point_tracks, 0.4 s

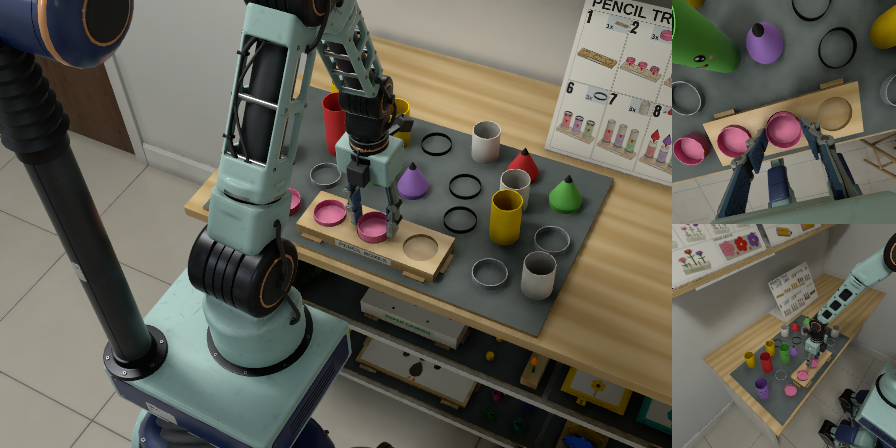R 66 -9 1517, 8 66 74, 87 33 -38, 58. Base. Camera 1189, -8 -66 -74
0: (370.0, 168.5, 1.428)
1: (353.7, 210.4, 1.532)
2: (393.0, 224.9, 1.502)
base: (0.000, 0.000, 0.000)

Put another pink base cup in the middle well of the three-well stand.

0: (370.1, 172.4, 1.435)
1: (354.6, 214.1, 1.538)
2: (392.3, 228.0, 1.510)
